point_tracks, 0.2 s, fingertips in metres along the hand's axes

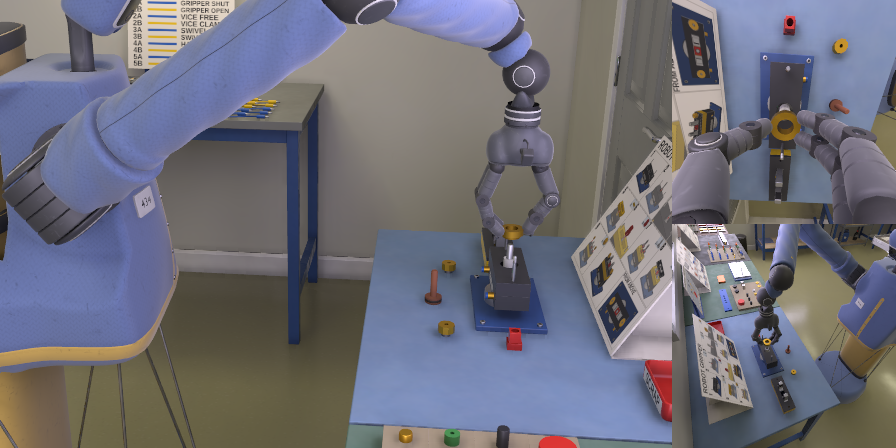R 309 -1 1542, -1 94 35, -100 -4 9, 30, tips 0 -27 176, 15 26 178, -15 25 178. Base. Camera 680, 1 -94 -34
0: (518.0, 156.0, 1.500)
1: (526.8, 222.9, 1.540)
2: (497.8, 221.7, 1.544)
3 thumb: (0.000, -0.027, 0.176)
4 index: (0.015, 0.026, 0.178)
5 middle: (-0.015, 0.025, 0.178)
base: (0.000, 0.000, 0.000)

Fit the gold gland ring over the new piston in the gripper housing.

0: (520.4, 170.8, 1.486)
1: (522.5, 233.9, 1.542)
2: (502.2, 232.6, 1.544)
3 thumb: (0.000, -0.018, 0.174)
4 index: (0.015, 0.018, 0.176)
5 middle: (-0.015, 0.019, 0.176)
base: (0.000, 0.000, -0.001)
